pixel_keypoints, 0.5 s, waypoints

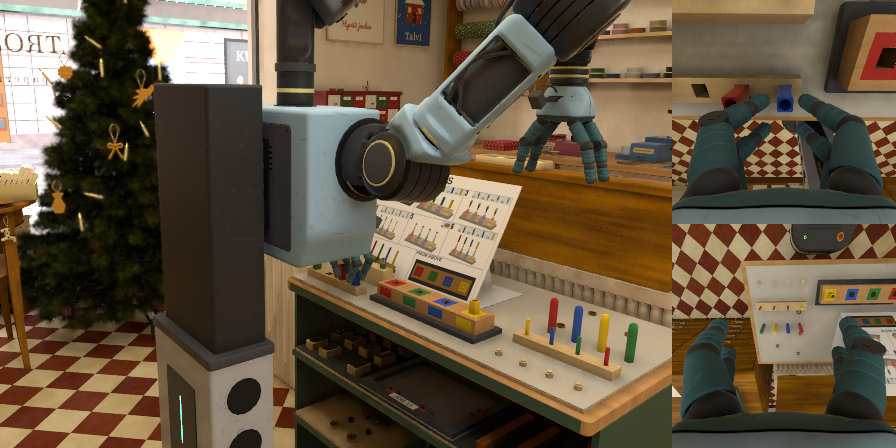R 366 -89 958, -2 97 23, -61 -19 77, 112, tips 19 -66 131, 19 66 131, -19 66 131, -19 -66 131. L 32 114 1362, -1 97 23, 61 19 -77, 29, tips 19 22 131, 19 -23 131, -19 -23 131, -19 22 131. Base. Camera 481, 1 -97 -23

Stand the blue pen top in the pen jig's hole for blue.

R728306500758425500686411500 L514497500517574504508569496t500492500i500508500m500508500r500492500 B500500500
